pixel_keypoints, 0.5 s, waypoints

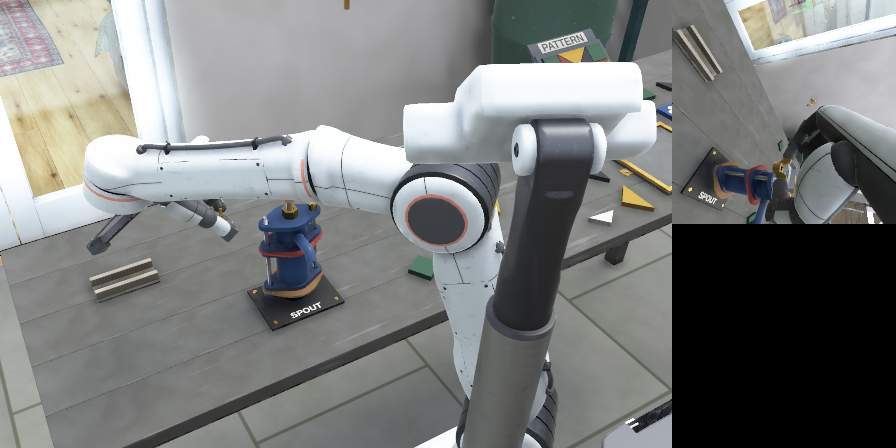R -173 -11 1155, 61 45 65, -35 -58 73, 17, tips 24 39 154, 25 92 156, 9 63 89, -14 59 80, -31 59 72. Base. Camera 944, 0 -78 -62

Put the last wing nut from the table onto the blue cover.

R382420535435478537431467528t500504499i501495498m500501499r500501499l501499500 B500500500
